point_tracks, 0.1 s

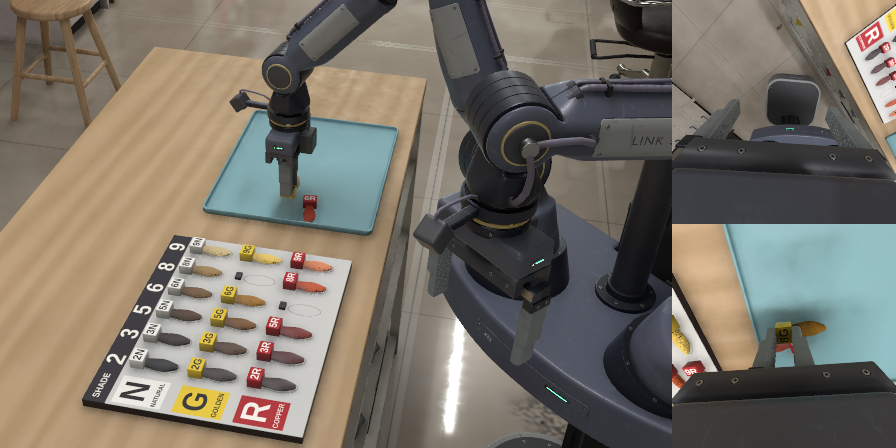R -82 -68 1525, -3 80 59, 24 -57 79, 19. L 143 92 884, -3 80 59, -59 -49 64, 110. Camera 1748, 3 -80 -59
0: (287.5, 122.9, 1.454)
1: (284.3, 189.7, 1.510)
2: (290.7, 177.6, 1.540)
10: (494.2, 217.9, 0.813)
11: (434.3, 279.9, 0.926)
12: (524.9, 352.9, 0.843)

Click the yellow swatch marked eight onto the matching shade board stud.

0: (282.7, 120.0, 1.427)
1: (280.3, 184.8, 1.491)
2: (285.4, 178.9, 1.506)
10: (494.1, 218.1, 0.813)
11: (434.2, 279.9, 0.926)
12: (524.7, 353.1, 0.843)
